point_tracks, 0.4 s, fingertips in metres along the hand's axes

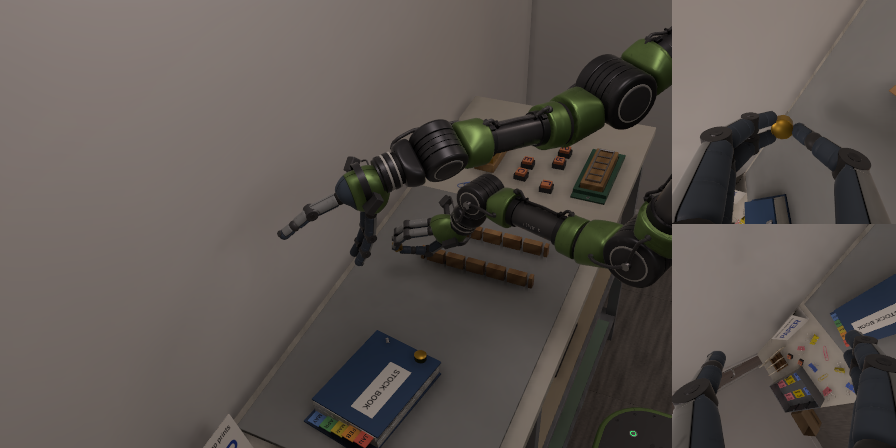R -19 31 1269, -55 72 42, 78 26 57, 126, tips 0 -75 145, 12 74 147, -12 74 146. L 144 47 1717, -83 29 48, 56 52 65, 15, tips 0 17 144, 12 -16 146, -12 -15 146. Base. Camera 1243, -10 -77 -63
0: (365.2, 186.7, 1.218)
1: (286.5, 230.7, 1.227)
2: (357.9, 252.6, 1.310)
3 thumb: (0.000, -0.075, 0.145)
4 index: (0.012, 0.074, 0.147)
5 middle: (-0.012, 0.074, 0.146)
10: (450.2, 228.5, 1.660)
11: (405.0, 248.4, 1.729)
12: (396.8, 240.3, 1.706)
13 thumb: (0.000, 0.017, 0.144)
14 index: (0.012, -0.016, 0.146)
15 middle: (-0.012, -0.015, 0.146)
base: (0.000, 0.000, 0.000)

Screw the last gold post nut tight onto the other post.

0: (363.3, 182.7, 1.218)
1: (284.1, 225.9, 1.227)
2: (355.5, 248.7, 1.310)
4 index: (0.012, 0.074, 0.146)
5 middle: (-0.012, 0.074, 0.147)
10: (428.9, 231.6, 1.628)
11: (386.6, 265.8, 1.672)
12: (383.2, 265.7, 1.653)
13 thumb: (0.000, 0.005, 0.139)
14 index: (0.012, -0.004, 0.142)
15 middle: (-0.012, -0.005, 0.142)
